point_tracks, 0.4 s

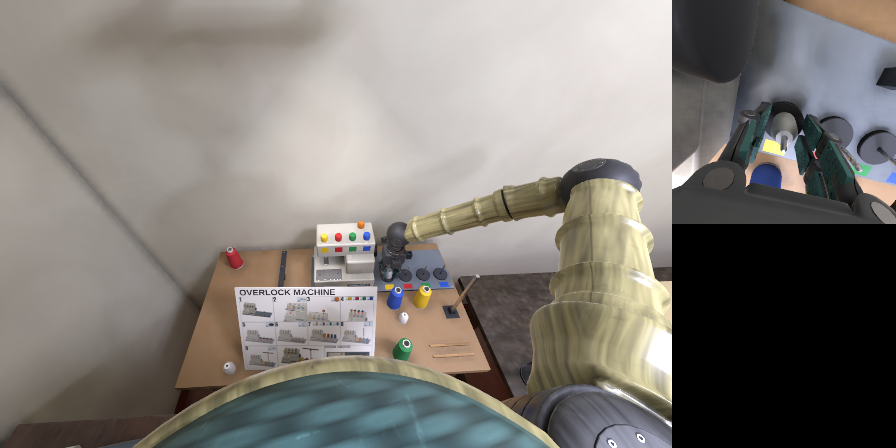R 217 195 1023, 0 69 72, 100 -4 4, 43. Base. Head -13 46. Camera 922, 0 -70 -72
0: (392.8, 252.8, 0.937)
1: (380.3, 270.8, 1.022)
2: (395.4, 270.2, 1.025)
base: (0.000, 0.000, 0.000)
head: (-0.226, 0.800)

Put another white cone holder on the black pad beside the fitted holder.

0: (398.5, 245.6, 0.869)
1: (384.0, 265.8, 0.954)
2: (401.4, 264.5, 0.958)
